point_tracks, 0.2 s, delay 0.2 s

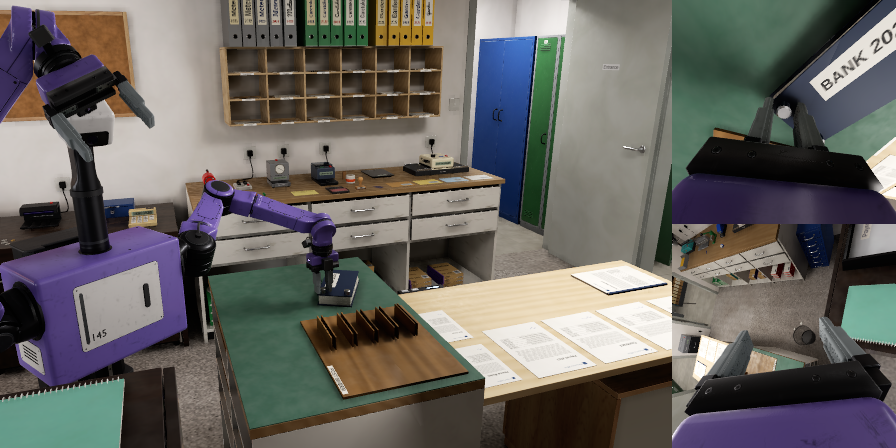R -324 -134 798, 66 74 -13, -70 55 -46, 94. L -42 210 1774, 1 95 30, 89 -15 43, 30. Base. Camera 782, -1 -96 -30
0: (67.0, 75.5, 0.814)
1: (148.8, 114.8, 0.825)
2: (80.5, 151.4, 0.772)
10: (321.3, 252.7, 1.739)
11: (329.0, 285.5, 1.785)
12: (315.2, 288.5, 1.764)
base: (0.000, 0.000, 0.000)

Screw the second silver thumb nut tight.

0: (67.2, 75.5, 0.814)
1: (149.0, 114.7, 0.825)
2: (80.7, 151.3, 0.773)
10: (321.3, 252.6, 1.739)
11: (324.1, 285.2, 1.787)
12: (320.0, 288.6, 1.762)
